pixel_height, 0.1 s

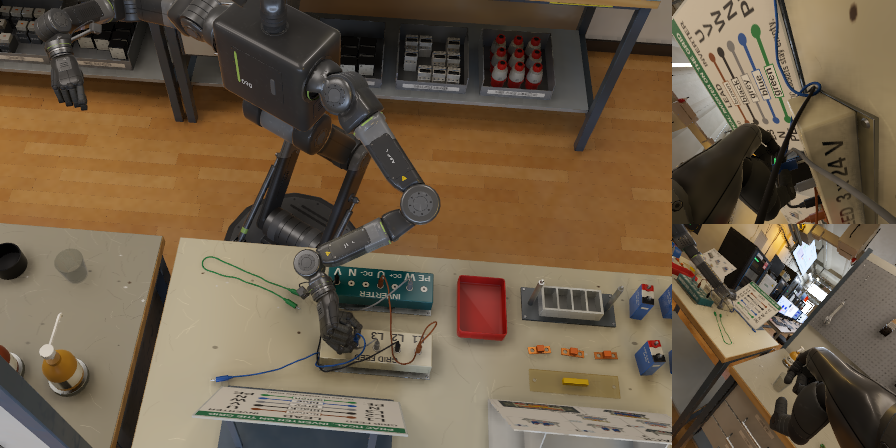R -637 1463 1263, 15 91 -40, 31 -42 -85, 10, tips 18 29 106, 17 65 108, 6 43 74, -10 40 66, -22 39 60. L 72 1630 684, 86 33 -40, 39 10 91, 2, tips 18 -34 106, 19 -56 108, 7 -45 62, -10 -43 56, -22 -42 51. Base. Camera 1716, 1 85 53, 100 -1 0

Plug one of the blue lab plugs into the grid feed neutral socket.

R084107252500500500500t500500500i500500500m500500500r500500499l500500500 L359343080500500500498t501491496i501508496m500501501r500500500l501500500
